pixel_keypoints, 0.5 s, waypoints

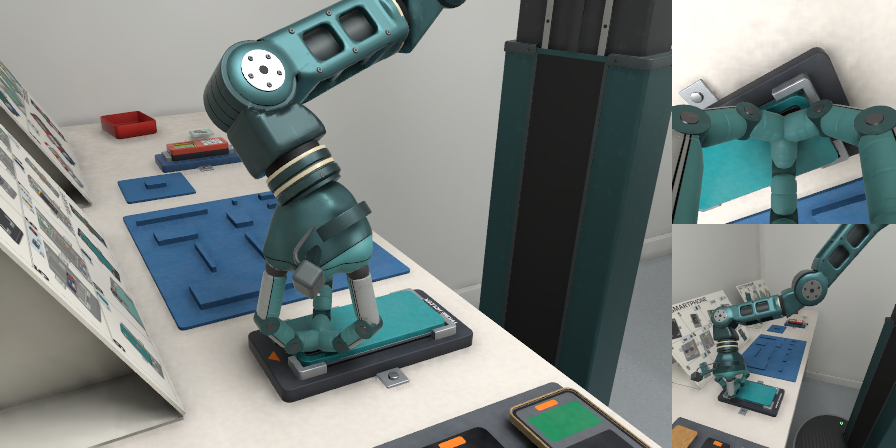R -16 115 590, -1 92 40, -84 -22 50, 0, tips 0 -6 136, 5 3 136, -6 4 136. Base. Camera 369, 0 -92 -40

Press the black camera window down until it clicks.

R487535525505713515470692532t500520482i475485473m523486475 B500500500
